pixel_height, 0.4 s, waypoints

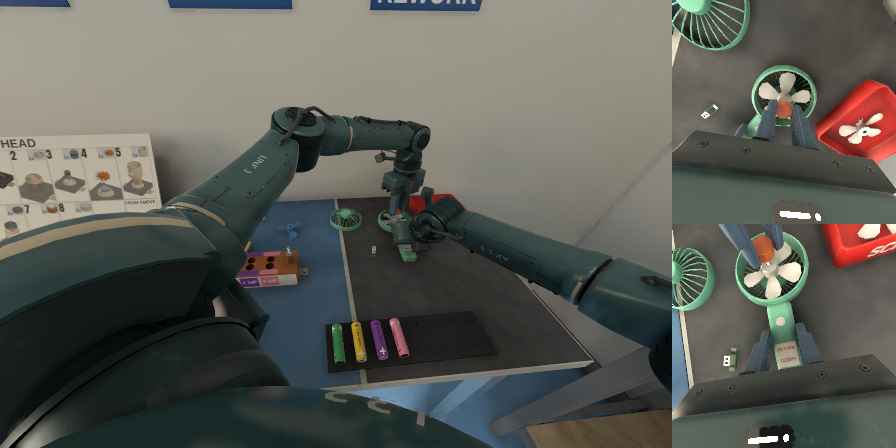R 187 420 446, -4 82 57, 100 0 7, 33. L 181 382 541, -1 100 0, 86 1 51, 20. Base. Head 42 39. Camera 443, 0 63 78, 100 0 0

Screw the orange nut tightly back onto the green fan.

R403242016499500500467 L396211050500500500480 B500500500
